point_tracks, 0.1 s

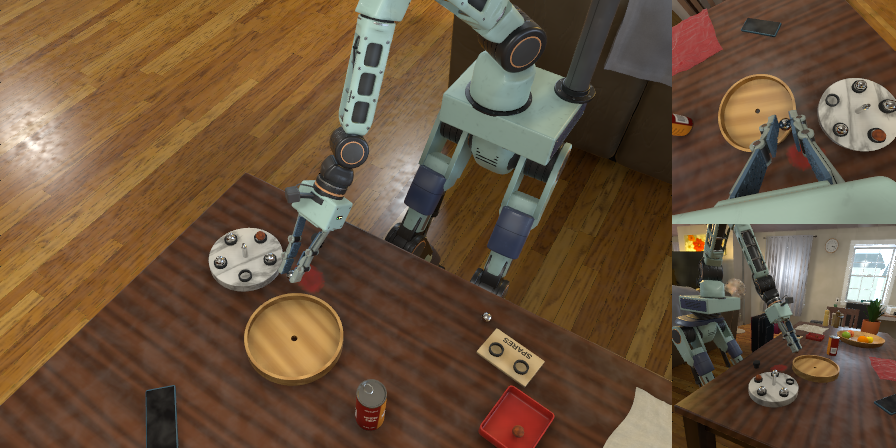R -89 91 1282, -40 84 35, -72 -53 45, 20. Camera 1147, -1 -65 -76
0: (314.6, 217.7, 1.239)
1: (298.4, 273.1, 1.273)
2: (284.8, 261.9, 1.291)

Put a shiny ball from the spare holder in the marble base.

0: (290.9, 210.9, 1.254)
1: (273.3, 264.5, 1.290)
2: (262.6, 254.6, 1.306)
